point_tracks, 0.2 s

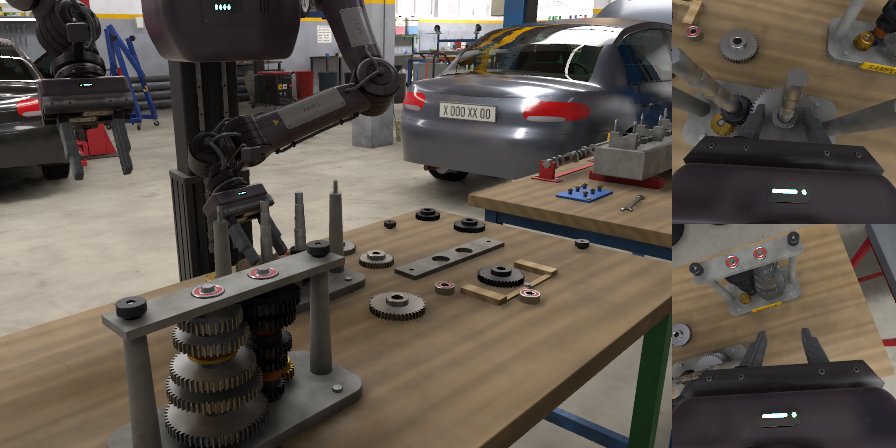R -304 -75 807, 31 92 -23, -85 16 -50, 50. L -118 48 1051, 52 82 -22, -65 22 -72, 53. Base. Camera 439, -1 -96 -29
0: (81.5, 84.8, 0.834)
1: (128.7, 162.4, 0.824)
2: (72.9, 168.6, 0.789)
10: (231.1, 193.7, 1.077)
11: (249.3, 256.9, 1.024)
12: (281.1, 245.8, 1.077)
base: (0.000, 0.000, 0.000)

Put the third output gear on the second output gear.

0: (81.4, 84.6, 0.834)
1: (128.6, 162.3, 0.824)
2: (72.7, 168.4, 0.789)
10: (227.8, 175.6, 1.072)
11: (245.9, 238.2, 1.019)
12: (278.1, 228.0, 1.072)
